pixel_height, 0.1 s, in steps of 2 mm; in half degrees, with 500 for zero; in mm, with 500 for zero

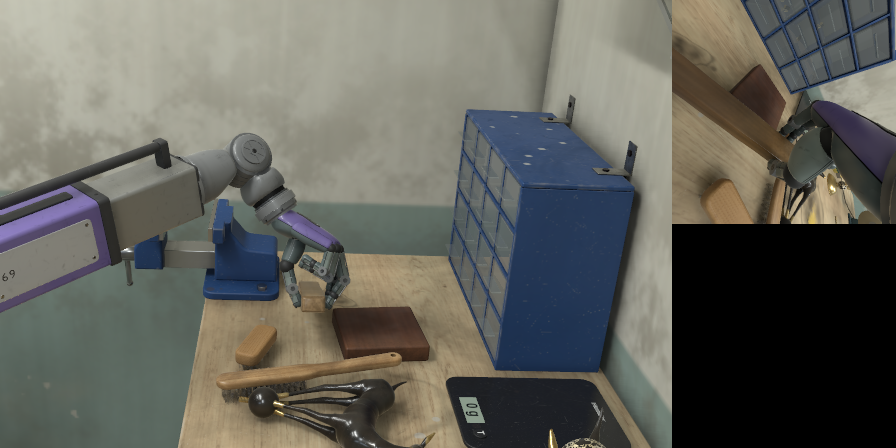R 3 583 1142, 2 92 -39, 100 0 5, 29, tips 16 23 122, 25 67 123, 7 67 123, -8 29 64, -17 31 56. Camera 1554, 2 37 93, 100 -6 0

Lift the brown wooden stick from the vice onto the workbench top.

R313321470518500501485t504535485i497480494m498482492r500500499l500500500
